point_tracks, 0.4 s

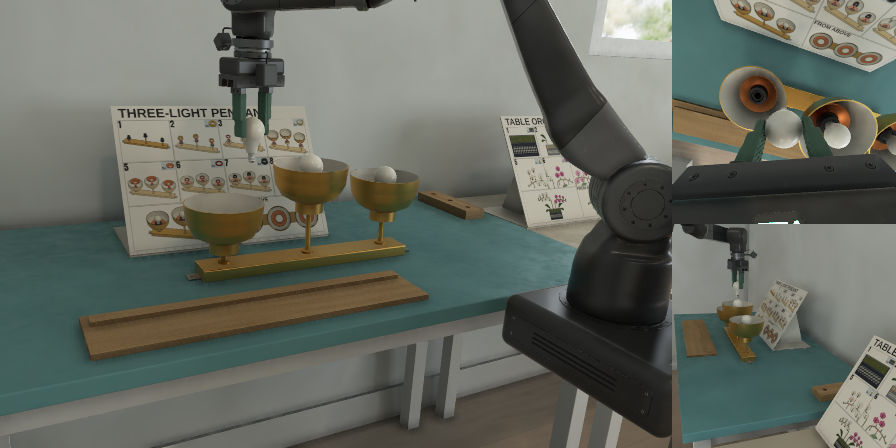R -147 -166 1074, -5 95 29, 64 -20 74, 43. Base. Camera 416, 6 -96 -29
0: (251.7, 57.2, 1.038)
1: (237.2, 129.5, 1.050)
2: (264.0, 126.6, 1.097)
base: (0.000, 0.000, 0.000)

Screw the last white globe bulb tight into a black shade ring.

0: (224.5, 101.0, 1.012)
1: (214.6, 175.4, 1.020)
2: (233.9, 169.1, 1.074)
